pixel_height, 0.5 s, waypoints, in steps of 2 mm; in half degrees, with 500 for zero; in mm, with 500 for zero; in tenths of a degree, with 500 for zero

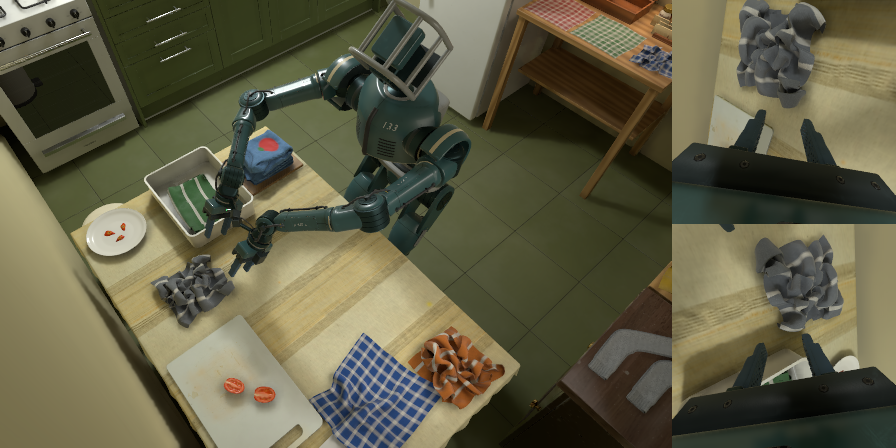R -372 1294 881, -35 87 -36, -69 -49 -53, 50. L -285 1310 753, -50 83 -25, 59 54 61, 50. Base. Camera 2180, 1 82 58, 100 -1 0

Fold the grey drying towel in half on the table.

R215231443 L238272425502498498491
